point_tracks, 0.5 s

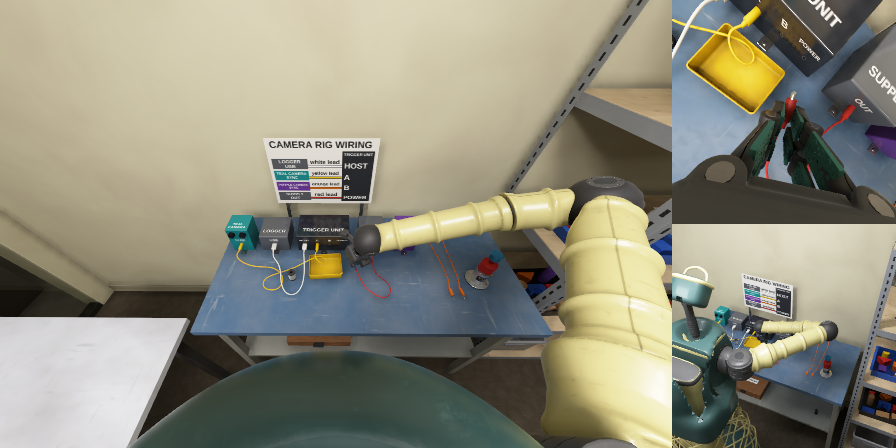R 64 128 821, -10 36 93, 90 -36 24, 11. Base. Camera 780, 0 -70 -72
0: (359.3, 249.6, 0.710)
1: (348.9, 259.5, 0.817)
2: (356.3, 256.2, 0.825)
base: (0.000, 0.000, 0.000)

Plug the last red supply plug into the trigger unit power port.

0: (345.3, 232.5, 0.792)
1: (340.8, 252.4, 0.880)
2: (347.2, 252.3, 0.880)
